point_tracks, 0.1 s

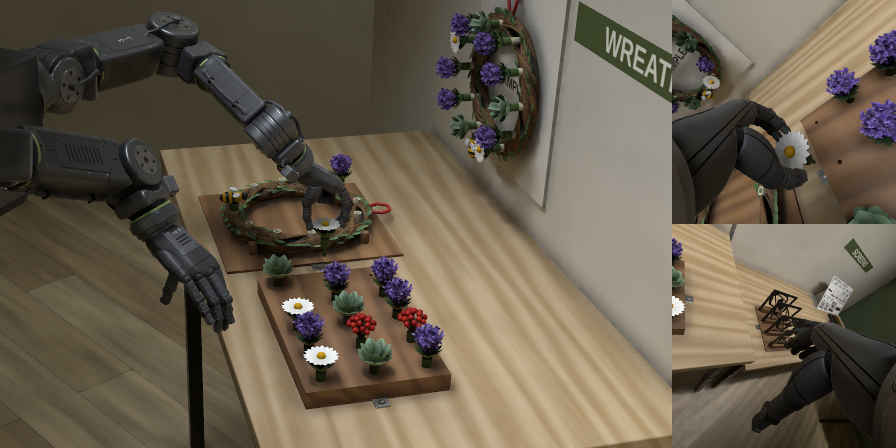R -183 111 1472, -4 90 44, 87 24 -43, 81, tips 13 -10 103, 18 89 104, 3 90 105, -11 90 102, -24 88 86. L -18 -3 1960, -3 90 44, -93 14 -34, 45, tips 13 -10 104, 20 -67 105, 5 -67 105, -8 -34 50, -18 -34 45. Base. Camera 957, 3 -90 -44
0: (193.6, 225.2, 1.419)
1: (164.7, 296.7, 1.493)
2: (227.0, 317.9, 1.450)
3: (0.013, -0.010, 0.103)
4: (0.018, 0.089, 0.104)
5: (0.003, 0.090, 0.105)
6: (-0.011, 0.090, 0.102)
7: (-0.024, 0.088, 0.086)
10: (326.5, 157.8, 1.907)
11: (307.5, 223.6, 1.949)
12: (342.1, 218.6, 1.970)
13: (0.013, -0.010, 0.104)
14: (0.020, -0.067, 0.105)
15: (0.005, -0.067, 0.105)
16: (-0.008, -0.034, 0.050)
17: (-0.018, -0.034, 0.045)
base: (0.000, 0.000, 0.000)

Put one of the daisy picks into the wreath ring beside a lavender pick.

0: (193.4, 224.9, 1.419)
1: (164.6, 296.5, 1.493)
2: (226.9, 317.7, 1.450)
10: (324.9, 132.6, 1.951)
11: (310.0, 196.9, 1.996)
12: (336.0, 193.4, 2.013)
13: (0.014, -0.028, 0.102)
14: (0.019, -0.058, 0.104)
15: (0.005, -0.056, 0.103)
16: (-0.008, -0.034, 0.049)
17: (-0.018, -0.034, 0.044)
